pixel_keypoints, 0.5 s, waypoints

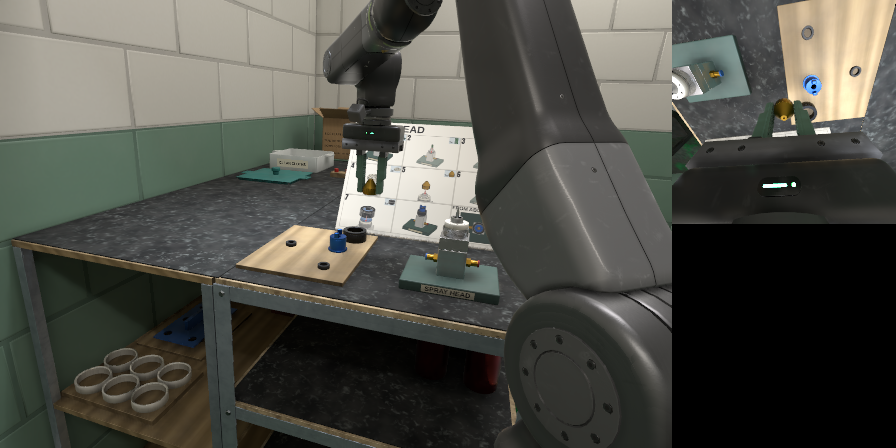R 68 -74 821, -3 95 30, -93 -14 34, 27. Base. Camera 1237, 3 -95 -30

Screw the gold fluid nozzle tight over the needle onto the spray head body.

R599331406597433418586432403 B500500500
